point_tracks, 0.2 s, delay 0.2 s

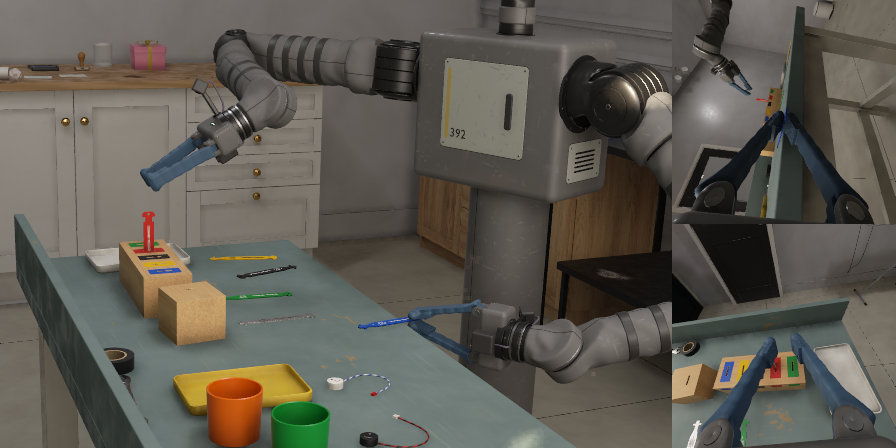R -320 -81 1911, -80 55 -22, -41 -25 88, 22. L 135 158 1805, -86 -15 48, -4 97 25, 1. Camera 598, 3 -97 -25
0: (209.3, 140.2, 1.938)
1: (155.7, 179.4, 1.893)
2: (149.4, 174.4, 1.930)
10: (483.9, 333.3, 1.748)
11: (416.2, 324.6, 1.808)
12: (416.9, 312.6, 1.803)

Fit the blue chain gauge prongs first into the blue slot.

0: (190.4, 125.4, 2.009)
1: (149.2, 166.7, 1.934)
2: (129.5, 158.5, 1.996)
10: (483.9, 332.9, 1.748)
11: (416.2, 324.2, 1.808)
12: (416.8, 312.7, 1.803)
